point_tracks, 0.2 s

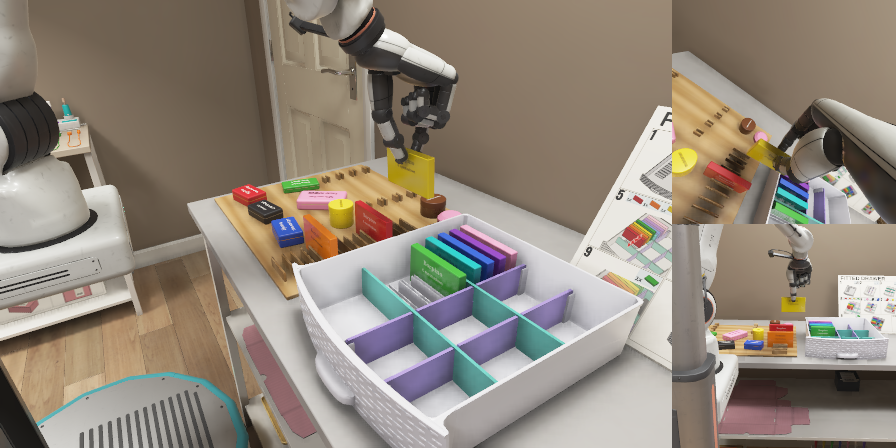R 118 -122 692, 13 87 47, 87 -33 37, 0, tips 21 52 176, 23 82 178, 9 62 91, -14 59 81, -31 59 73. Base. Camera 406, -5 -89 -45
0: (403.8, 70.9, 0.636)
1: (402.7, 149.4, 0.689)
2: (412.6, 146.2, 0.696)
3: (0.021, 0.052, 0.176)
4: (0.023, 0.082, 0.178)
5: (0.009, 0.062, 0.091)
6: (-0.014, 0.059, 0.081)
7: (-0.031, 0.059, 0.073)
base: (0.000, 0.000, 0.000)

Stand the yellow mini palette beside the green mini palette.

0: (402.6, 79.4, 0.586)
1: (405.4, 162.7, 0.640)
2: (416.0, 158.4, 0.647)
3: (0.022, 0.065, 0.173)
4: (0.024, 0.071, 0.174)
5: (0.009, 0.063, 0.090)
6: (-0.015, 0.060, 0.080)
7: (-0.030, 0.059, 0.073)
